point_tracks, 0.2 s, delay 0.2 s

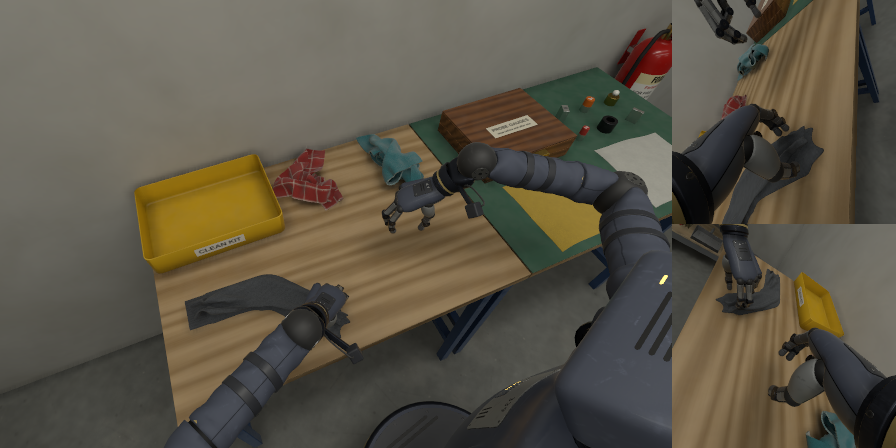R 166 4 887, -2 59 81, -100 0 -2, 51, tips 15 14 125, 23 79 126, 6 80 125, -10 40 66, -21 39 60. L -14 209 875, -9 49 87, -48 74 -46, 52, tips 15 -13 125, 24 -81 125, 7 -80 125, -10 -40 66, -21 -39 59. Base. Camera 875, -1 -59 -81
0: (415.9, 191.3, 0.790)
1: (421.3, 224.9, 0.888)
2: (391.1, 224.9, 0.887)
3: (0.015, 0.014, 0.125)
4: (0.023, 0.079, 0.126)
5: (0.006, 0.080, 0.125)
6: (-0.010, 0.040, 0.066)
7: (-0.021, 0.039, 0.060)
10: (333.3, 297.4, 0.770)
11: (321.2, 327.7, 0.858)
12: (336.7, 300.8, 0.892)
13: (0.015, -0.013, 0.125)
14: (0.024, -0.081, 0.125)
15: (0.007, -0.080, 0.125)
16: (-0.010, -0.040, 0.066)
17: (-0.021, -0.039, 0.059)
base: (0.000, 0.000, 0.000)

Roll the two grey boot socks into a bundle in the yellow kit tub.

0: (415.9, 191.3, 0.790)
1: (421.3, 224.9, 0.888)
2: (391.0, 224.9, 0.887)
10: (333.7, 303.2, 0.792)
11: (321.9, 332.1, 0.880)
12: (337.0, 305.7, 0.913)
14: (0.024, -0.080, 0.125)
16: (-0.010, -0.040, 0.065)
